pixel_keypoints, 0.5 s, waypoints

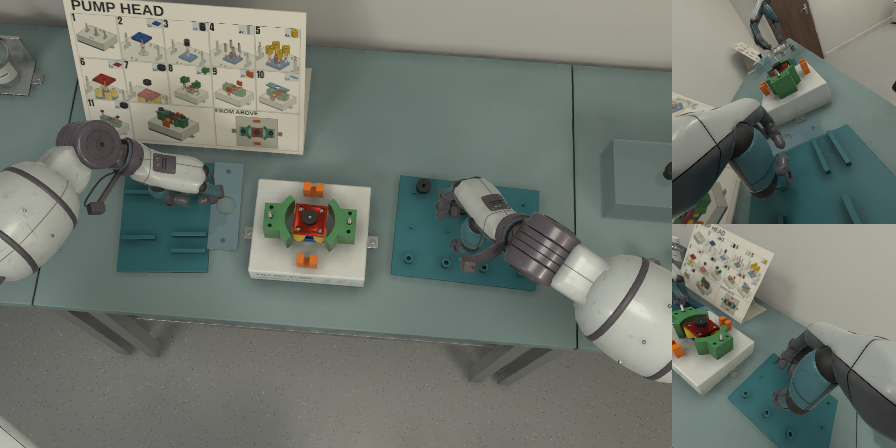R 199 6 1349, -23 34 91, -17 -94 31, 36, tips 22 30 153, 33 86 154, 9 86 154. L -263 -43 1490, 12 35 93, -99 11 9, 4, tips 24 -41 133, 27 -75 135, 9 -55 85. Base. Camera 1437, 1 -32 -95

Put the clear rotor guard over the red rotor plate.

R643465500619529499612479501t500500500i500500500m500500500 L368430512366466511381465514t501503500i500497500m500501508 B500500500
